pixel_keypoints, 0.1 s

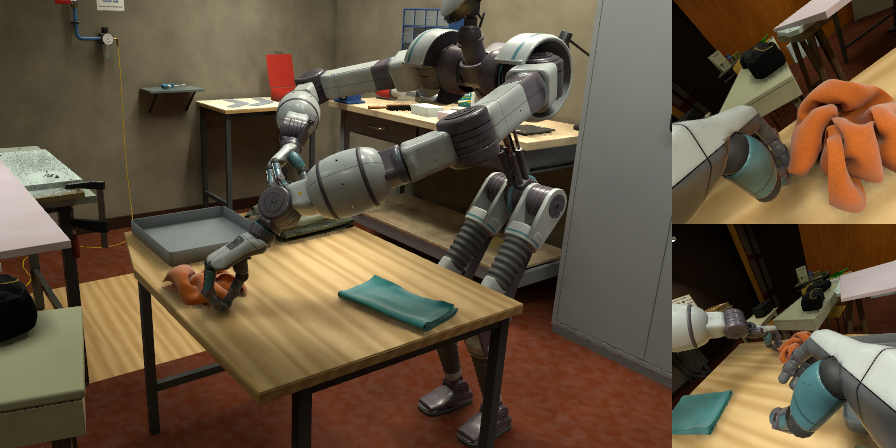R -105 -94 1790, 46 81 -36, -78 17 -61, 40, tips 21 28 153, 30 88 154, 6 88 154. L -254 177 1481, -8 95 29, 87 -8 49, 0, tips 23 -54 149, 30 -72 153, 6 -70 152. Base. Camera 1372, 3 -95 -31

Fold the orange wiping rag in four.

R443399500471446501452451499t500500500i500500500m500500500 L391541500394613500386615500t500502501i500504499m500499501 B500500500
